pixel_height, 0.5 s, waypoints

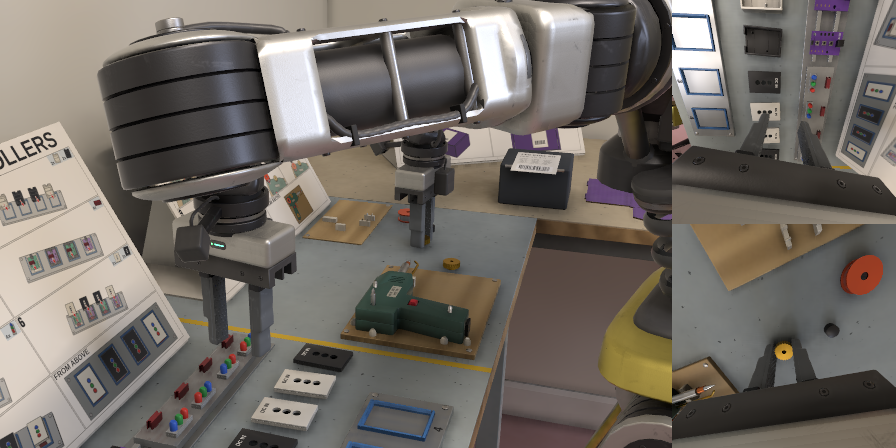R 131 479 1182, 0 100 -1, 48 1 88, 23. L -98 394 711, 0 100 0, -87 0 50, 41. Base. Camera 495, 0 36 93, 100 1 0

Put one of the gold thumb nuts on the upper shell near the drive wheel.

R408219071500472500490 L238335101 B500500500
